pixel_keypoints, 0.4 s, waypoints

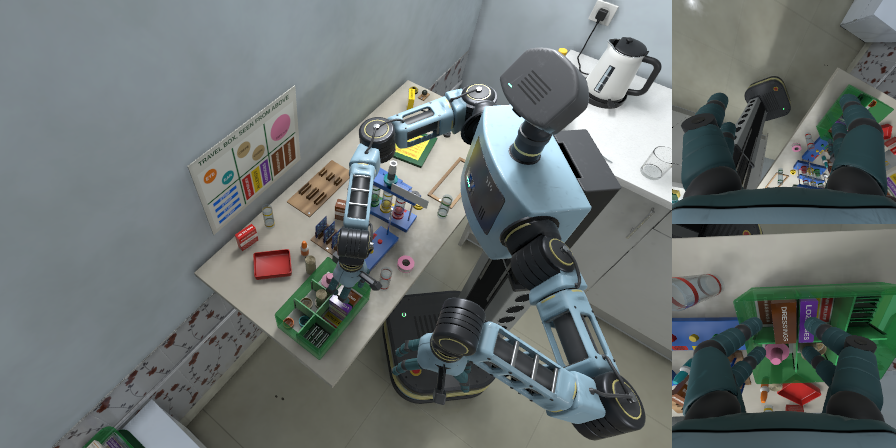R 32 169 1198, -3 57 82, -64 62 -45, 43, tips 19 -30 131, 19 29 131, -19 30 131, -19 -30 131. L 185 281 870, -1 56 83, -97 -21 13, 112, tips 19 66 131, 19 -66 131, -19 -66 131, -19 66 131. Base. Camera 1190, 1 -57 -82

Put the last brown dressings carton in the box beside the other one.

R505532489515561485490573496t500495500i500505500m500505500r500495500 L607684500 B500500500
